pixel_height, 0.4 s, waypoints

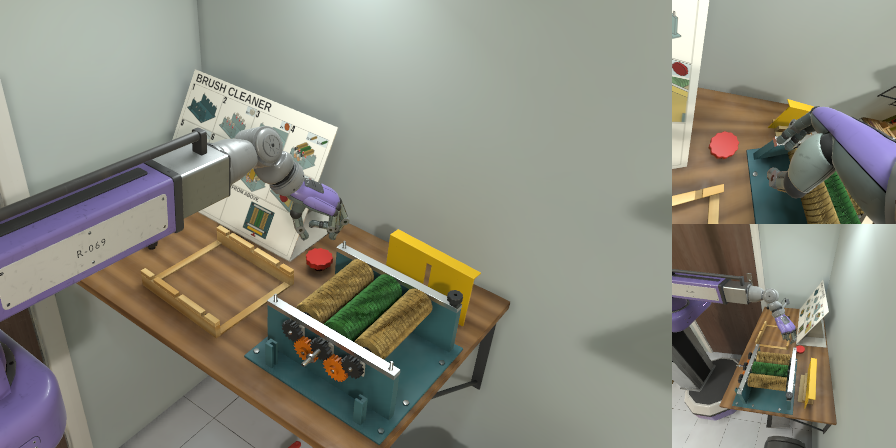R 4 802 1074, 1 100 0, 98 -1 19, 36, tips 14 22 122, 24 73 123, 6 73 123, -9 32 79, -18 32 71. Base. Camera 955, 3 59 81, 100 -5 0

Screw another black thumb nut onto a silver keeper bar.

R253214133500464501501t500500499i500500499m500501500r500500500l500500501 B500500500
